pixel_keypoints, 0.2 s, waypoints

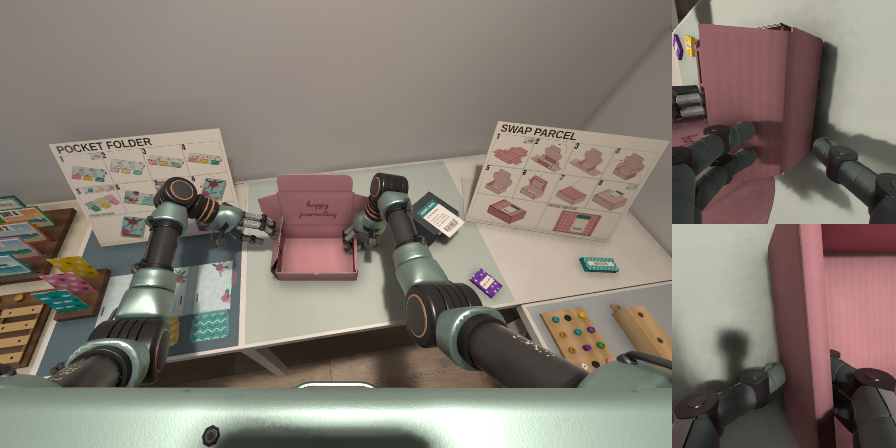R 59 71 832, -28 66 70, -96 -20 -20, 3, tips 0 -6 141, 12 14 146, -12 15 144. L -192 33 766, 69 39 61, -72 39 57, 45, tips 0 32 145, 12 -31 146, -12 -30 147. Base. Head 0 56. Camera 1545, 0 -56 -83

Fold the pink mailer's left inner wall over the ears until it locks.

R533495506520537503516536506t500517490i500480491m500482493 L403491507432525512450512509t500502500i500494500m500497500 B500500500
